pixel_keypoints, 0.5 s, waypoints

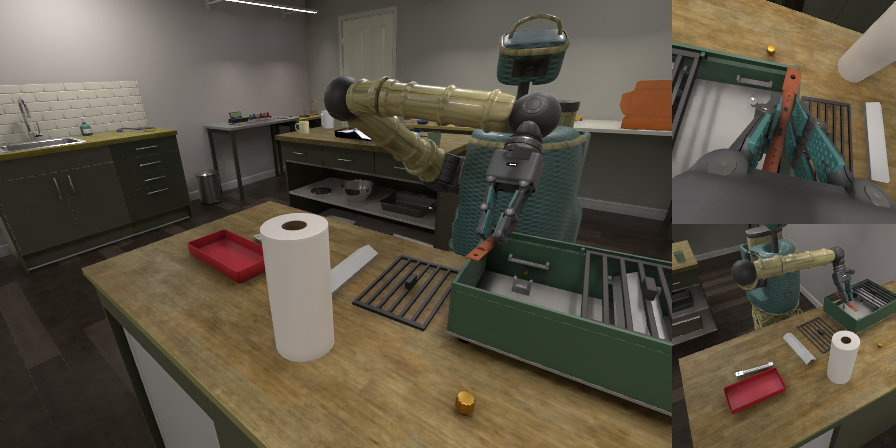R 287 11 624, -37 92 -10, -74 -23 64, 17. Camera 453, -4 -92 -39

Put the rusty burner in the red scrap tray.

R583415578554492621549488608
